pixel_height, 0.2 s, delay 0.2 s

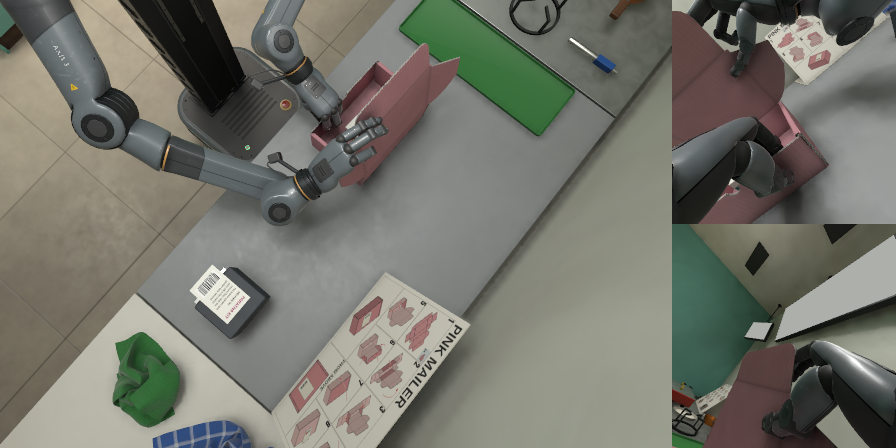R 69 775 276, 79 34 51, 32 -94 13, 60, tips 19 9 124, 27 86 125, 6 86 125, -13 40 66. L -21 959 376, 16 98 -14, -72 21 66, 0, tips 16 -38 123, 24 -53 124, 6 -52 123, -14 -44 59. Base. Camera 1011, 1 99 13, 100 -1 0

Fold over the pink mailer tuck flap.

R361129230470492483508t496495500i500501500m500501500r500500501 L324123045500499501500t503483493i499507497m500505497r500501500 B500500500
